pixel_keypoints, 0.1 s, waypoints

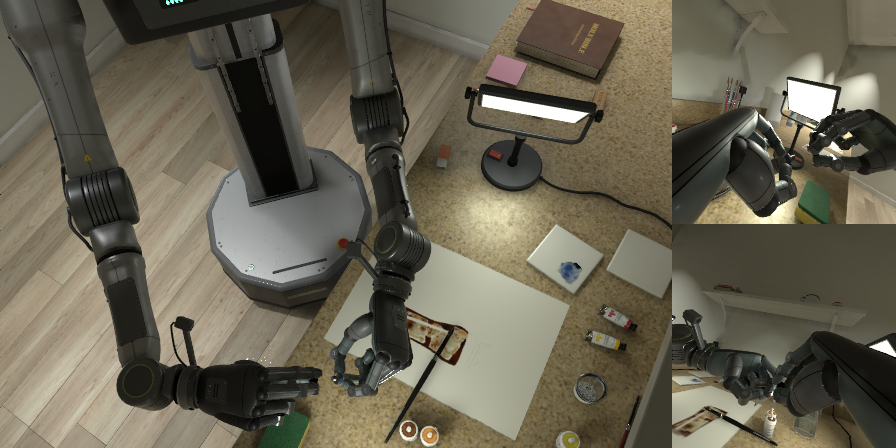R -44 244 864, 87 13 48, 49 -13 -86, 1, tips 18 46 147, 29 66 150, 8 64 148, -12 51 66, -26 49 61. L 7 256 891, -64 74 20, -40 -55 73, 5, tips 21 -39 128, 22 -69 129, 8 -53 75, -12 -51 66, -26 -50 60. Camera 1936, -9 -47 -88

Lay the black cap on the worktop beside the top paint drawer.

R401726495466729507471731513t501510497i498492497m500497499r500500500l501499501 L576616531536702522544712529t501491496i501507497m500501502r500500501l501501501
